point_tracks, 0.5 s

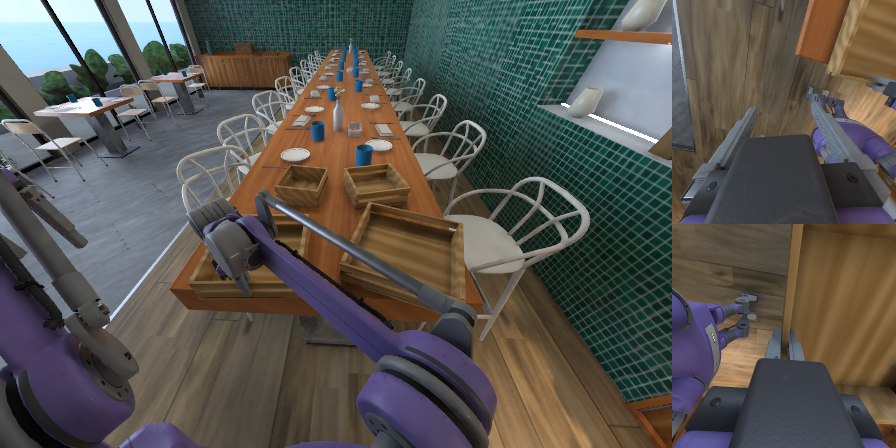R -230 169 584, 0 74 67, -1 -67 74, 8. L -509 39 395, 0 74 67, 96 -20 21, 80. Camera 566, 0 -74 -67
0: (232.6, 258.8, 0.504)
1: (245.3, 292.7, 0.574)
2: (248.3, 283.2, 0.595)
10: (-28.4, 187.9, 0.314)
11: (80.3, 239.3, 0.405)
12: (10.5, 251.7, 0.384)

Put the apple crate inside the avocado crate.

0: (227.0, 247.2, 0.478)
1: (241.5, 282.8, 0.552)
2: (243.9, 275.9, 0.566)
10: (-28.3, 187.8, 0.314)
11: (80.4, 239.3, 0.405)
12: (10.5, 251.6, 0.384)
